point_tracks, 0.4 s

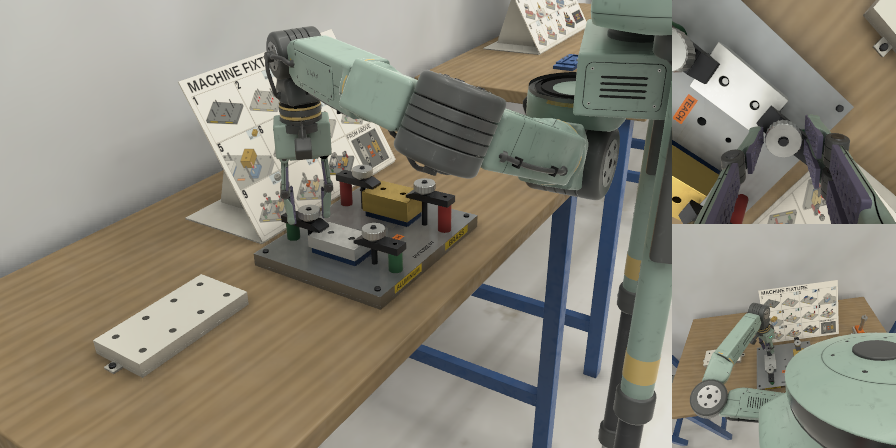R -44 -27 1144, 6 89 45, -100 8 -3, 42. Base. Camera 581, -6 -89 -45
0: (301.4, 134.5, 1.090)
1: (326.7, 204.4, 1.145)
2: (287.9, 207.5, 1.144)
base: (0.000, 0.000, 0.000)

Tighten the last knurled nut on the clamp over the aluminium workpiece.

0: (301.5, 134.4, 1.090)
1: (314.2, 205.3, 1.145)
2: (300.5, 206.4, 1.144)
